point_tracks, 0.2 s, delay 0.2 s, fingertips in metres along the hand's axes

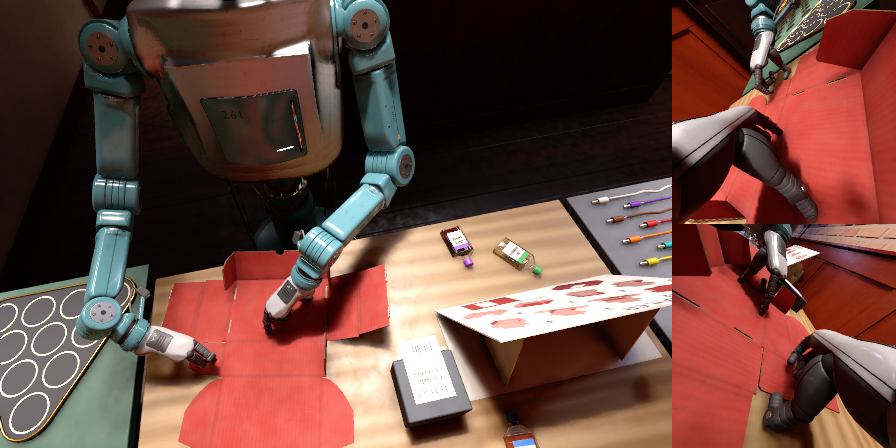R -298 297 795, 28 61 74, 91 9 -41, 31, tips 16 15 107, 16 78 107, 6 44 75. L -112 212 832, 3 59 80, 75 -54 38, 75, tips 14 18 119, 15 -101 125, 6 -44 74. Base. Camera 808, -6 -57 -82
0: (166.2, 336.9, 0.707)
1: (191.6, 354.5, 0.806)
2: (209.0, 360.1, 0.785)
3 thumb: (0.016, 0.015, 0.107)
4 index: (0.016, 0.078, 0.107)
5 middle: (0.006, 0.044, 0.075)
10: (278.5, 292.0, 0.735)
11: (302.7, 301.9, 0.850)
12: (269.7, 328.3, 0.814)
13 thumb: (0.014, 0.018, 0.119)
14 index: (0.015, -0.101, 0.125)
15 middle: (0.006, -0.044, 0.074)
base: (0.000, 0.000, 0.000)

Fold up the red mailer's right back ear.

0: (161.1, 332.8, 0.707)
1: (194.1, 353.2, 0.801)
2: (209.2, 357.5, 0.774)
3 thumb: (0.015, 0.016, 0.107)
10: (279.9, 295.1, 0.749)
11: (302.6, 304.6, 0.861)
12: (275.6, 326.8, 0.834)
13 thumb: (0.014, 0.016, 0.120)
14 index: (0.017, -0.090, 0.127)
15 middle: (0.006, -0.044, 0.073)
